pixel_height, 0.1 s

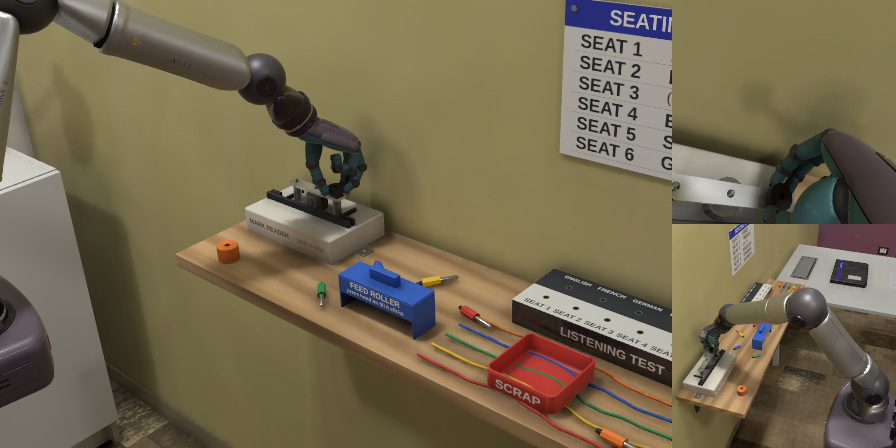R -47 605 1333, -1 100 -1, 92 1 40, 18, tips 17 30 124, 24 62 125, 6 63 125, -10 40 58, -21 40 53. Base. Camera 701, -3 45 89, 100 8 0

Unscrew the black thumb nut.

R334185097501447499485t498514496i499495498m500494498r500501499l500501498 B500500500
